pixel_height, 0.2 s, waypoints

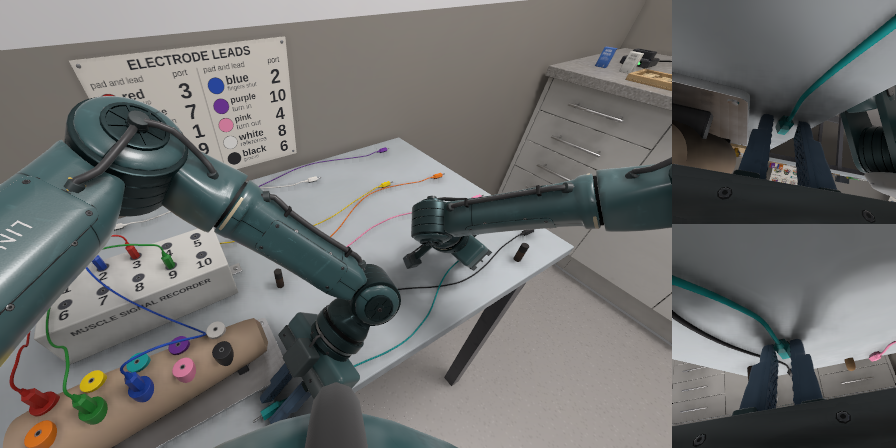R 285 465 432, 64 69 34, -47 0 88, 13. L -84 466 143, -62 67 -41, 55 1 -83, 21. Base. Head 0 42. Camera 481, 0 67 74, 100 0 0

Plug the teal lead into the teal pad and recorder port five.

R471250015500500500487 L274404012501500499479 B500500500
